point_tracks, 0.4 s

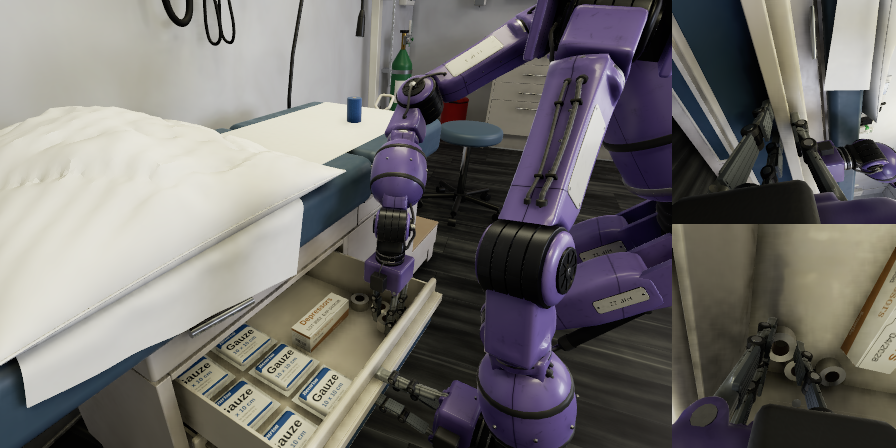R 119 222 963, 0 88 47, -84 -26 48, 31. L 92 290 732, -84 -26 48, 0 -88 -47, 19. Camera 693, 0 -88 -47
0: (387.6, 274.0, 0.907)
1: (394.2, 319.1, 0.951)
2: (375.2, 311.3, 0.975)
10: (449.0, 413.8, 0.675)
11: (385.7, 374.1, 0.723)
12: (384.4, 389.1, 0.742)

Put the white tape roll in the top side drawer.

0: (387.4, 279.1, 0.914)
1: (398.3, 325.5, 0.952)
2: (370.9, 314.1, 0.988)
10: (448.9, 413.1, 0.673)
11: (385.3, 377.2, 0.727)
12: (384.6, 384.8, 0.736)
